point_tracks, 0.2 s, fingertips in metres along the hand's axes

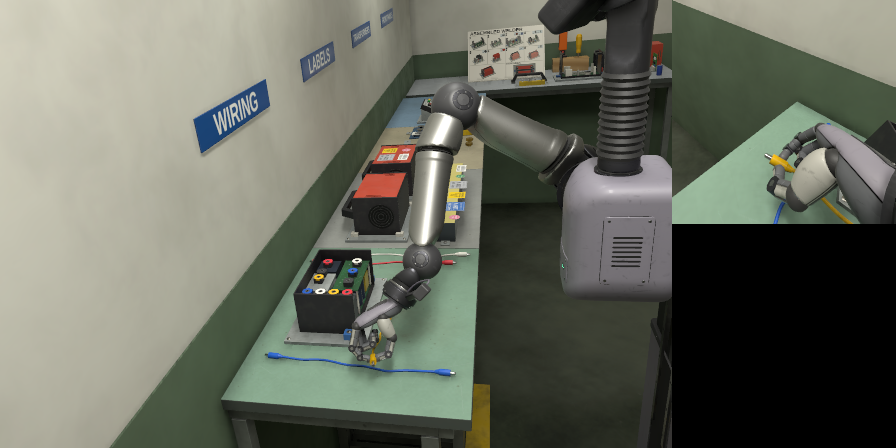R 64 245 1002, 4 99 -10, -99 6 15, 1, tips 14 28 90, 16 46 92, 5 38 53, -8 35 48. Base. Camera 1523, -12 -91 -40
0: (368.0, 293.4, 1.014)
1: (377.1, 361.9, 1.000)
2: (365.2, 362.2, 1.003)
3 thumb: (0.014, 0.028, 0.090)
4 index: (0.016, 0.046, 0.092)
5 middle: (0.005, 0.038, 0.053)
6 ring: (-0.008, 0.035, 0.048)
base: (0.000, 0.000, 0.000)

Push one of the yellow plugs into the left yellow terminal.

0: (364.8, 269.8, 0.996)
1: (382.1, 337.0, 0.991)
2: (370.9, 339.1, 0.989)
3 thumb: (0.017, 0.048, 0.078)
4 index: (0.020, 0.027, 0.077)
5 middle: (0.005, 0.037, 0.054)
6 ring: (-0.008, 0.035, 0.047)
